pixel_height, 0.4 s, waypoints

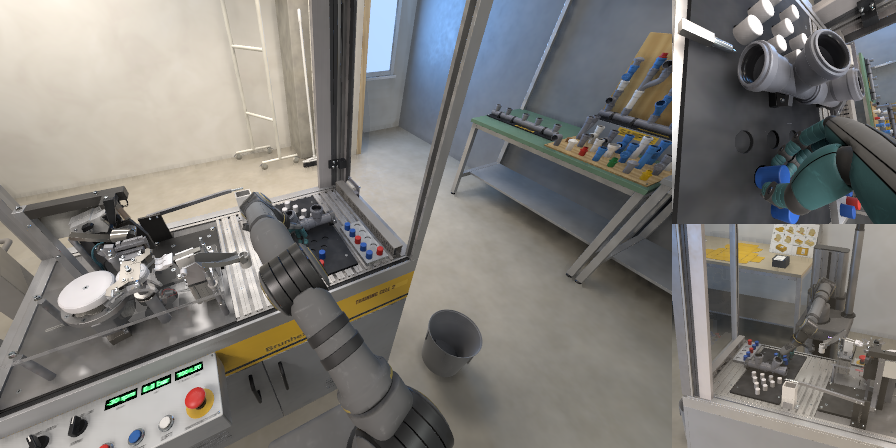R -113 597 578, 22 93 -28, 49 14 86, 15, tips 13 27 104, 18 54 105, 3 54 104. Base. Camera 619, 0 65 76, 100 0 0

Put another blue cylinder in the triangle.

R298250018503500498486t501506498i500496499m500499500 B500500500
